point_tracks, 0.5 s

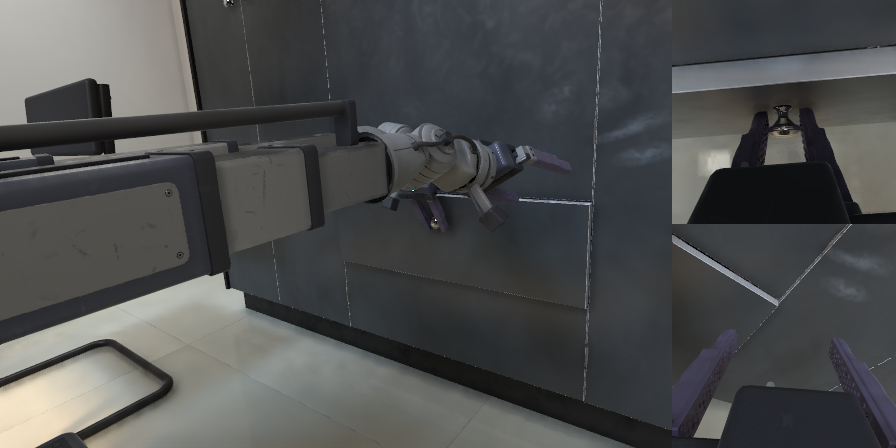R 302 -62 689, 82 9 57, 54 -43 -72, 80. L 217 2 989, 46 66 60, 74 9 -67, 26. Camera 357, -9 -97 -24
0: (484.3, 169.9, 0.621)
1: (507.8, 197.7, 0.724)
2: (564.5, 164.9, 0.653)
10: (415.7, 184.6, 0.917)
11: (444.6, 224.9, 0.973)
12: (425.8, 222.9, 1.004)

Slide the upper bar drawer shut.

0: (484.3, 169.7, 0.621)
1: (507.8, 197.6, 0.725)
2: (564.5, 164.9, 0.653)
10: (418.4, 183.4, 0.929)
11: (444.4, 223.1, 0.989)
12: (429.7, 221.6, 1.013)
